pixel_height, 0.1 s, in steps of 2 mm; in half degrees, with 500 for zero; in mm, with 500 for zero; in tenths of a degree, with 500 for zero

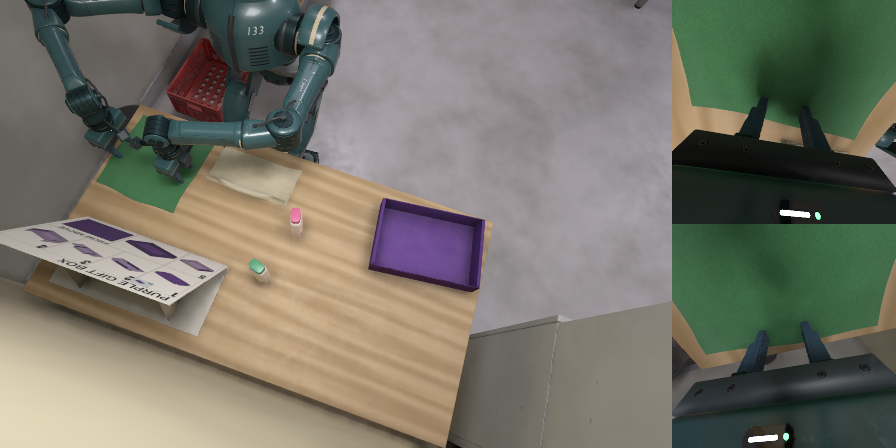R -571 1048 616, 1 100 -1, -36 0 -93, 46. L -383 1047 539, -1 100 0, 35 0 94, 44. Base. Camera 1883, 5 94 35, 100 -5 0

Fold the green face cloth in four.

R122147416 L183171416
